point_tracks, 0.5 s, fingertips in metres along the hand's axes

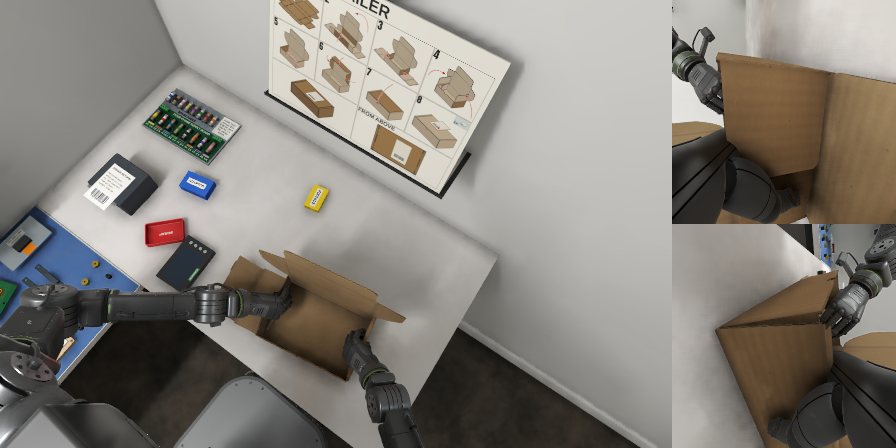R 63 285 1052, 29 -22 93, -89 -41 19, 5, tips 11 30 103, 18 47 105, 3 48 104, -11 47 102, -24 47 92. L -134 179 1096, 34 -31 89, -85 -50 15, 0, tips 12 -34 104, 16 -44 106, 3 -43 105, -10 -42 102, -24 -41 92. Base. Camera 1112, 0 -37 -93
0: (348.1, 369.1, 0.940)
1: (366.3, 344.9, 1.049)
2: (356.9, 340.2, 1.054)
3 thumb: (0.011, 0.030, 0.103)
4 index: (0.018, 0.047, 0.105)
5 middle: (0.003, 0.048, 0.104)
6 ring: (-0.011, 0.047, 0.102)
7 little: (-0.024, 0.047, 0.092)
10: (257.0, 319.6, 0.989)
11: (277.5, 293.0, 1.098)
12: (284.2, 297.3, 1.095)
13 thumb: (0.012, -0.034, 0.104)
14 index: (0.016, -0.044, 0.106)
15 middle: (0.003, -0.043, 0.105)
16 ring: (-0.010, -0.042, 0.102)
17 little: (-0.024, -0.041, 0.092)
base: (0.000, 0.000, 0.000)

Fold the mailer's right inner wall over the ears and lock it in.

0: (348.2, 370.2, 0.951)
1: (365.1, 345.6, 1.061)
2: (357.6, 341.8, 1.064)
3 thumb: (0.012, 0.032, 0.103)
4 index: (0.017, 0.046, 0.104)
5 middle: (0.004, 0.048, 0.103)
6 ring: (-0.011, 0.046, 0.102)
7 little: (-0.023, 0.046, 0.092)
10: (257.4, 319.1, 0.997)
11: (277.6, 292.5, 1.105)
12: (284.3, 296.7, 1.102)
13 thumb: (0.014, -0.046, 0.099)
14 index: (0.017, -0.036, 0.103)
15 middle: (0.003, -0.041, 0.104)
16 ring: (-0.010, -0.039, 0.101)
17 little: (-0.022, -0.039, 0.091)
